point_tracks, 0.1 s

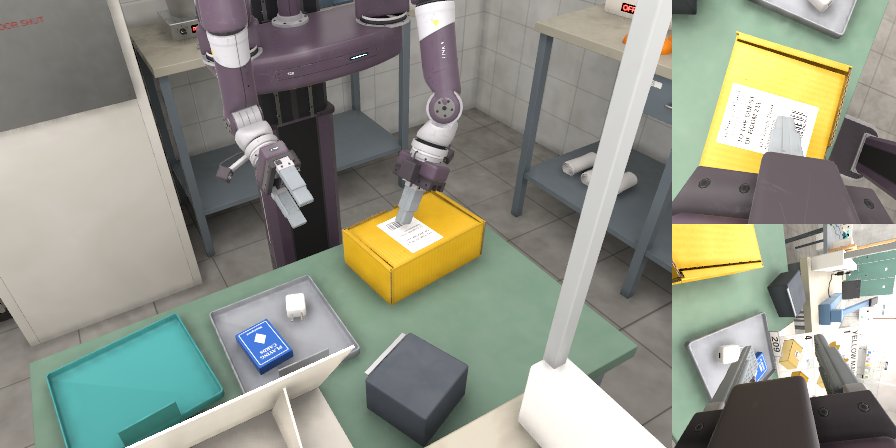R -65 -26 974, 51 80 -32, 20 -47 -86, 70. L 135 -14 1064, -29 91 31, -63 -42 65, 0. Base. Camera 1579, -7 -79 -61
0: (267.8, 158.1, 1.012)
1: (295.8, 220.3, 1.012)
2: (302.9, 195.5, 0.935)
10: (424.2, 158.7, 1.028)
11: (399.8, 213.9, 1.071)
12: (407.0, 218.1, 1.058)
base: (0.000, 0.000, 0.000)

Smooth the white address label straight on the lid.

0: (268.1, 157.6, 1.012)
1: (296.0, 219.9, 1.013)
2: (303.1, 195.1, 0.935)
10: (422.3, 161.6, 1.037)
11: (397.9, 216.1, 1.080)
12: (405.1, 220.3, 1.067)
